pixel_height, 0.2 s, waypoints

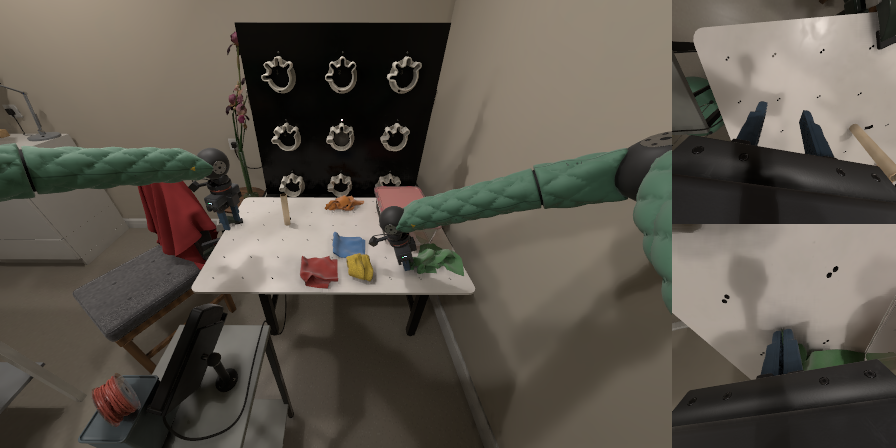R 246 622 590, 35 94 0, 0 0 100, 2. L -353 487 665, 0 100 0, 30 0 95, 44. Base. Head 2 36. Camera 637, 0 60 80, 100 0 0

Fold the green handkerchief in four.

R406265018500500500502 L231221150 B500500500 E500500
